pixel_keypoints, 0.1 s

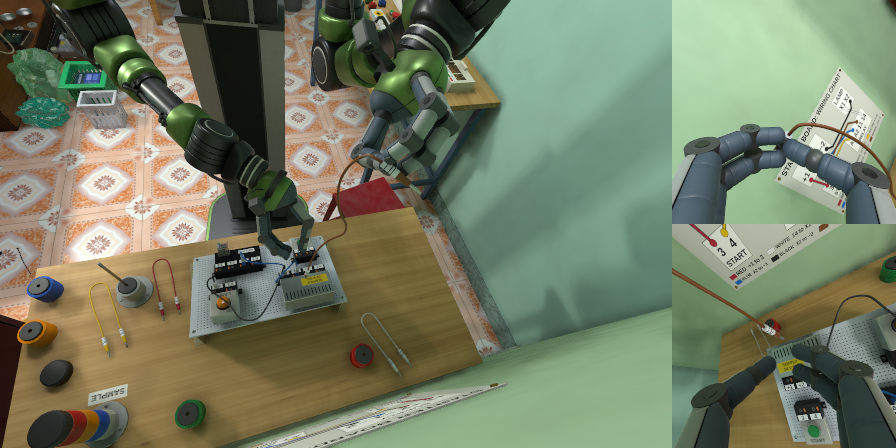R -83 45 612, 31 90 32, -95 27 16, 16, tips 0 -17 146, 12 16 147, -12 16 146. L 54 -51 299, -22 88 -43, -63 21 75, 0, tips 0 8 130, 12 -8 131, -12 -5 130. Base. Camera 801, 13 -50 -86

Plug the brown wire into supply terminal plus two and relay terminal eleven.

R439453494469534498449542498t500499500i500501500m500500500 L570290500t500497498i500505497m500500500 B500500500
